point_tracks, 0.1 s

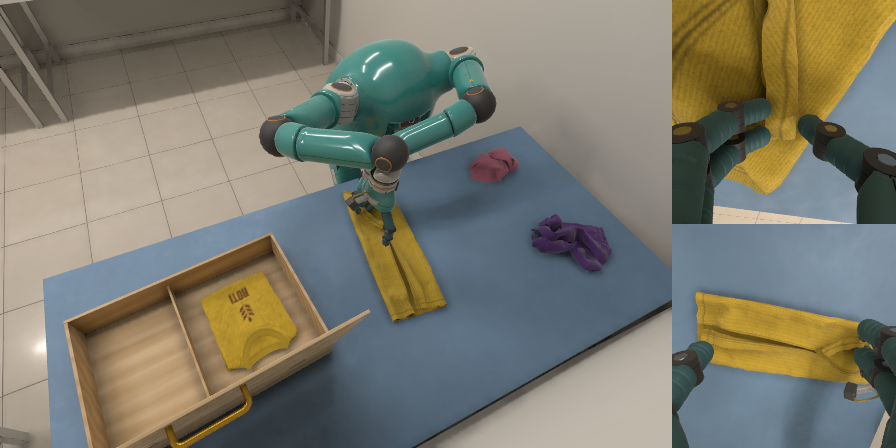R 87 -5 938, -8 55 83, -52 -73 44, 105, tips 0 -62 146, 12 61 147, -12 61 147. L 88 -52 1251, -13 59 79, -76 46 -47, 19, tips 0 19 146, 12 -17 147, -12 -17 146. Base. Camera 1030, 5 -57 -82
0: (379.1, 189.9, 0.838)
1: (385.5, 240.1, 0.910)
2: (356.5, 202.6, 0.965)
3: (0.000, -0.062, 0.146)
4: (0.012, 0.061, 0.147)
5: (-0.012, 0.061, 0.147)
10: (369.4, 181.8, 1.156)
11: (357.7, 209.6, 1.242)
12: (366.3, 204.3, 1.260)
13: (0.000, 0.019, 0.146)
14: (0.012, -0.017, 0.147)
15: (-0.012, -0.017, 0.146)
base: (0.000, 0.000, 0.000)

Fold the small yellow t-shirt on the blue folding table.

0: (379.1, 189.9, 0.838)
1: (385.7, 240.2, 0.910)
2: (356.5, 202.5, 0.965)
10: (368.2, 182.0, 1.153)
11: (356.4, 209.9, 1.239)
12: (365.2, 204.6, 1.257)
14: (0.012, -0.018, 0.147)
15: (-0.012, -0.018, 0.147)
